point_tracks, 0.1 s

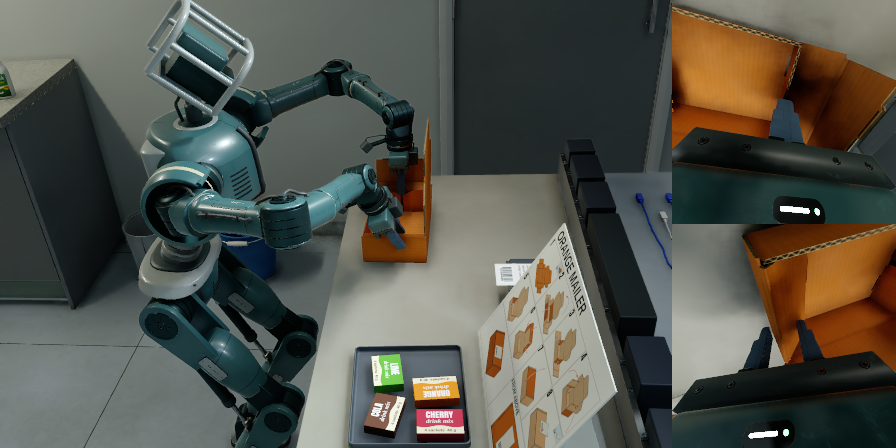R 148 31 1689, 48 61 64, 3 -74 68, 35. L 170 -90 1872, 10 85 52, 16 -53 83, 0. Base. Camera 1001, -9 -84 -53
0: (375.8, 204.3, 1.612)
1: (399.0, 245.3, 1.670)
2: (398.3, 227.6, 1.707)
10: (398.5, 146.2, 1.810)
11: (401.2, 186.4, 1.880)
12: (400.6, 190.1, 1.864)
base: (0.000, 0.000, 0.000)

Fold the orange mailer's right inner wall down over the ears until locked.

0: (372.6, 207.2, 1.636)
1: (399.4, 249.8, 1.675)
2: (399.7, 234.3, 1.717)
10: (399.8, 150.0, 1.816)
11: (401.9, 189.8, 1.887)
12: (401.3, 193.6, 1.870)
